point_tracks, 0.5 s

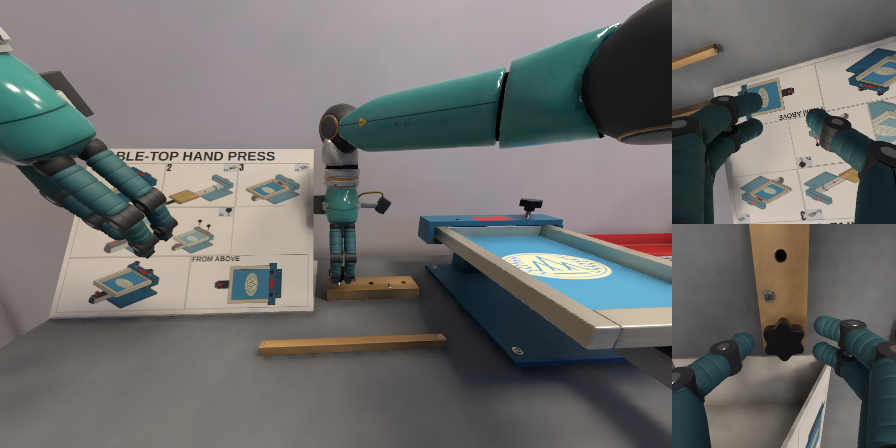R 8 79 414, -1 96 28, 6 28 -96, 46, tips 0 -32 146, 12 31 147, -12 31 147. L -210 9 231, 9 71 70, -95 -15 28, 34, tips 0 26 145, 12 -25 146, -12 -25 146. Base. Camera 1071, 0 -96 -29
0: (340.2, 201.5, 0.380)
1: (337.7, 257.7, 0.446)
2: (340.6, 274.6, 0.382)
3: (0.000, -0.032, 0.146)
4: (0.012, 0.031, 0.147)
5: (-0.012, 0.031, 0.147)
10: (-0.5, 106.3, 0.148)
11: (113.6, 227.2, 0.239)
12: (149.8, 235.8, 0.224)
13: (0.000, 0.026, 0.145)
14: (0.012, -0.025, 0.146)
15: (-0.012, -0.025, 0.146)
base: (0.000, 0.000, 0.000)

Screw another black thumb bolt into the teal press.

0: (339.8, 204.7, 0.381)
1: (337.4, 260.3, 0.447)
2: (340.2, 277.6, 0.383)
3: (0.000, -0.033, 0.146)
10: (0.1, 107.1, 0.148)
11: (113.7, 227.4, 0.239)
12: (150.1, 236.1, 0.224)
14: (0.012, -0.024, 0.146)
15: (-0.012, -0.024, 0.146)
